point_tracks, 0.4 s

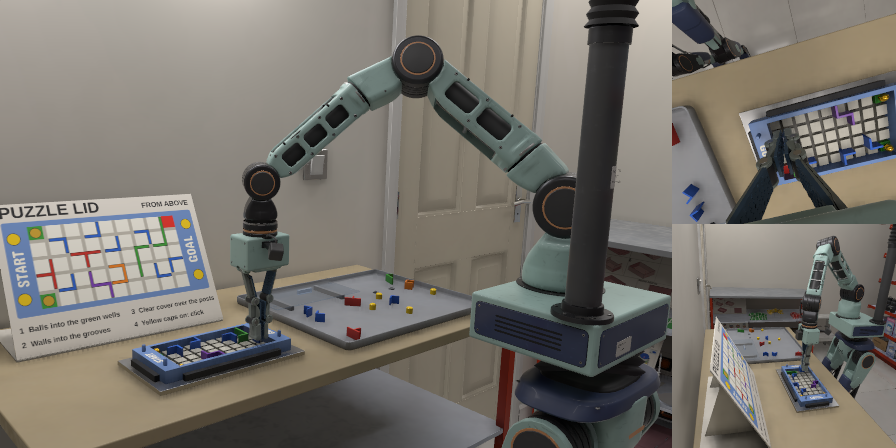R -146 198 1216, -3 98 17, -74 9 -66, 3. Base. Camera 459, 3 -99 -17
0: (258.7, 265.8, 1.195)
1: (262.8, 326.3, 1.224)
2: (252.9, 328.7, 1.209)
base: (0.000, 0.000, 0.000)

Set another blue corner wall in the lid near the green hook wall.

0: (258.6, 271.5, 1.197)
1: (262.1, 332.0, 1.225)
2: (253.4, 334.1, 1.212)
